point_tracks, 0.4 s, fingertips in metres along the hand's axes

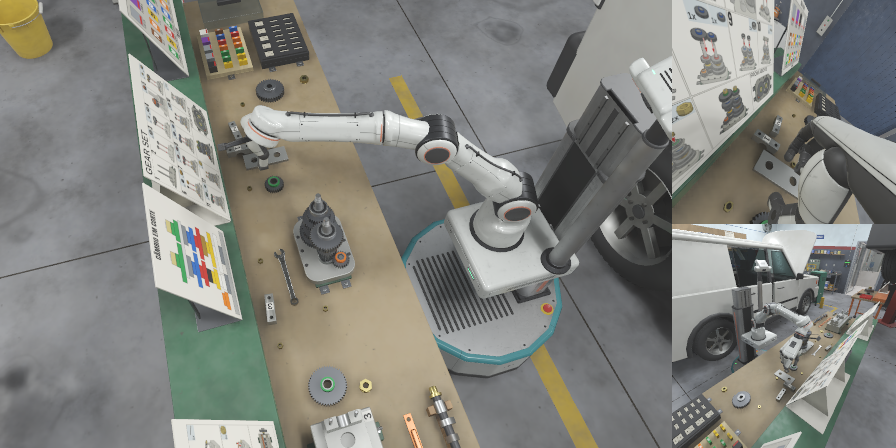R -228 -202 1492, -1 52 85, -29 -82 50, 37, tips 22 26 166, 21 107 167, 9 62 105, -14 57 94, -31 55 85. Base. Camera 2060, 1 -52 -85
0: (252.1, 126.4, 1.389)
1: (259.5, 161.7, 1.477)
2: (255.4, 147.1, 1.506)
3 thumb: (0.022, 0.026, 0.166)
4 index: (0.021, 0.107, 0.167)
5 middle: (0.009, 0.062, 0.105)
6 ring: (-0.014, 0.057, 0.094)
7 little: (-0.031, 0.055, 0.085)
base: (0.000, 0.000, 0.000)

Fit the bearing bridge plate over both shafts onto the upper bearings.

0: (253.8, 124.3, 1.407)
1: (261.1, 159.4, 1.495)
2: (256.9, 144.9, 1.523)
5 middle: (0.009, 0.062, 0.106)
7 little: (-0.030, 0.055, 0.085)
